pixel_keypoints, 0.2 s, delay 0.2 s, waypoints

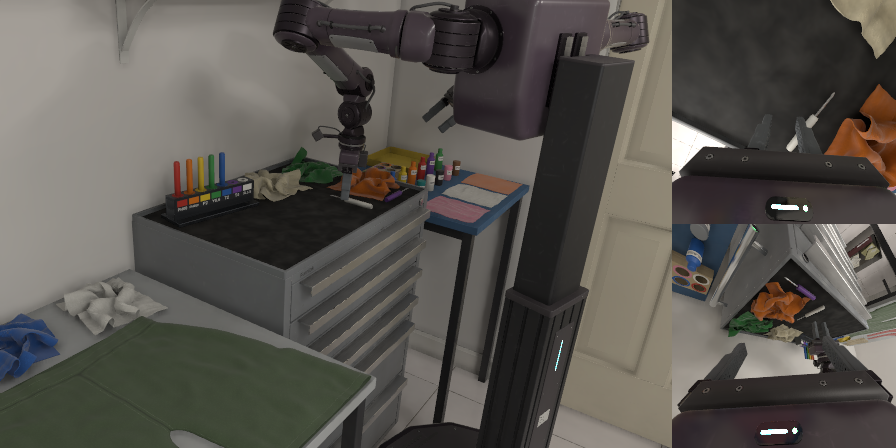R 277 -285 1718, -77 64 8, 24 39 -89, 110. L 25 -82 1583, -10 91 40, 9 -39 92, 34. Base. Camera 1545, 7 -92 -39

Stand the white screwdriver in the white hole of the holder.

R630304499589339500606356500 L529389507522448509516457511 B500500500
